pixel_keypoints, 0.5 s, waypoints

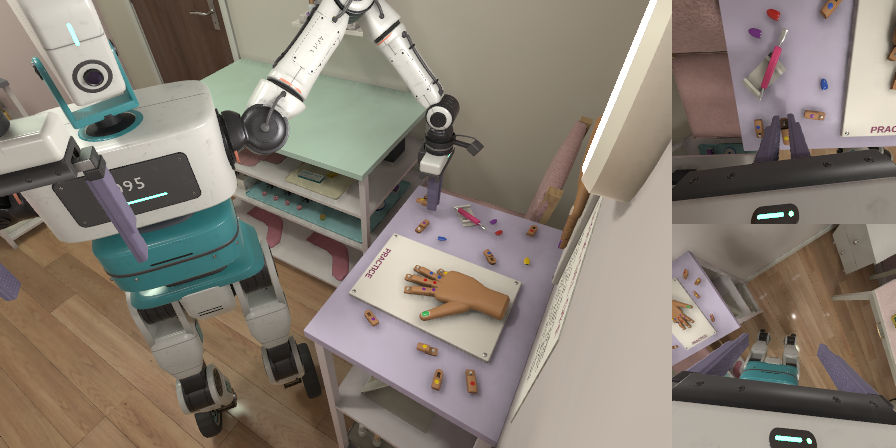R -293 48 447, 9 72 69, -94 28 -18, 128. L 254 -56 1041, 9 72 69, -47 64 -61, 15. Base. Camera 739, -9 -72 -69

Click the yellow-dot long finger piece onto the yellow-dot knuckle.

R170436500 L599424430598486439593479433 B500500500
